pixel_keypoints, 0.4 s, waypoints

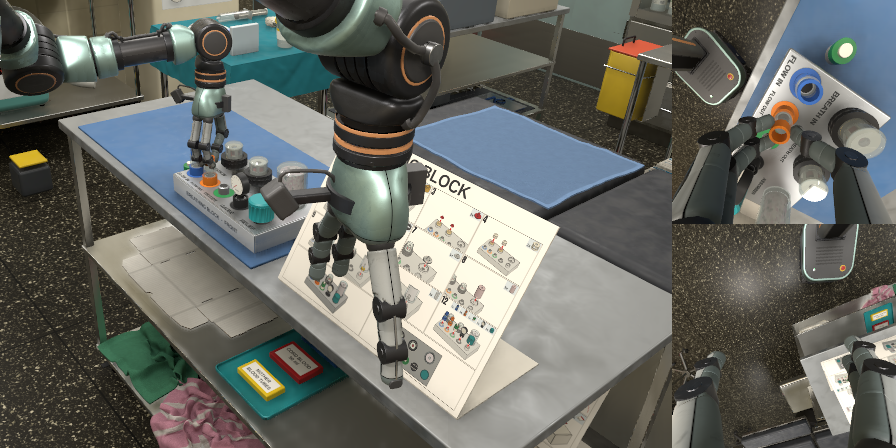R 18 74 611, -6 86 51, -34 -50 80, 126, tips 0 -75 146, 12 74 147, -12 74 147. L -251 -133 1435, -7 91 42, 36 -37 86, 14, tips 0 14 144, 12 -18 146, -12 -16 147. Base. Camera 736, 6 -86 -51

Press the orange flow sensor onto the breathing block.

R533442501t500500500i500500500m500500500 L375314500383393510367408490t500519501i500486500m500483500 B500501500
